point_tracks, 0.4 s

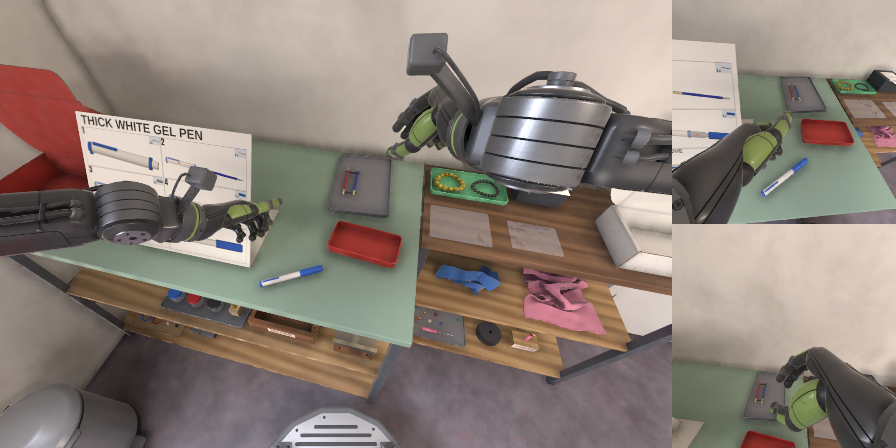R 94 -125 413, -45 16 88, 41 -84 36, 27, tips 15 26 124, 24 67 125, 6 68 125, -10 40 66, -21 39 60. L -126 37 521, 61 63 48, -2 62 -78, 0, tips 64 -96 80, 22 -66 97, 5 -69 103, -12 -63 97, -30 -57 83. Base. Head 0 49. Camera 570, 0 -66 -75
0: (469.3, 91.4, 0.307)
1: (393.3, 150.0, 0.404)
2: (403.5, 127.1, 0.421)
3: (0.015, 0.026, 0.124)
4: (0.024, 0.067, 0.125)
5: (0.006, 0.068, 0.125)
6: (-0.010, 0.040, 0.066)
7: (-0.021, 0.039, 0.060)
10: (214.8, 199.9, 0.463)
11: (266.4, 246.5, 0.513)
12: (268.6, 239.3, 0.529)
13: (0.064, -0.096, 0.080)
14: (0.022, -0.066, 0.097)
15: (0.005, -0.069, 0.103)
16: (-0.012, -0.063, 0.097)
17: (-0.030, -0.057, 0.083)
base: (0.000, 0.000, 0.000)
head: (-0.001, 0.854)

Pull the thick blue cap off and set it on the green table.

0: (405.0, 135.6, 0.364)
1: (363.5, 192.8, 0.458)
2: (366.9, 169.6, 0.478)
3: (0.015, 0.025, 0.124)
4: (0.024, 0.068, 0.125)
5: (0.006, 0.067, 0.125)
10: (214.7, 199.8, 0.464)
11: (266.3, 246.4, 0.514)
12: (268.5, 239.2, 0.529)
17: (-0.030, -0.057, 0.084)
head: (-0.002, 0.853)
